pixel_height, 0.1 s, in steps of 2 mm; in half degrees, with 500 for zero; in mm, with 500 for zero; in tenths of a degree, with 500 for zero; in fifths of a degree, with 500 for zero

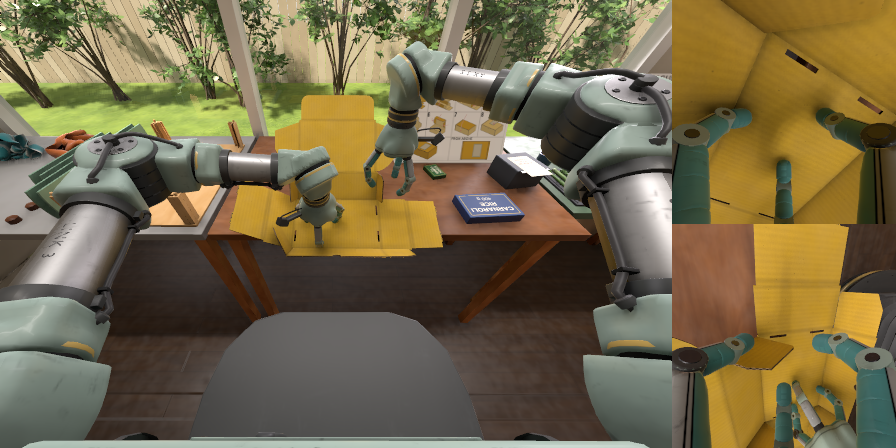R 138 343 479, 0 100 0, -49 0 -87, 68, tips 0 -43 146, 36 21 146, -36 21 146. L -43 455 429, 0 95 30, -86 -15 48, 73, tips 0 45 147, 39 -23 146, -37 -22 146. Base. Head 0 46. Camera 1222, 0 72 69, 100 0 0

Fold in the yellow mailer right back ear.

R384180434500499500496t500503500i497498500m503498500 L320227377482499500507t500501500i503494501m497499501 B500500500
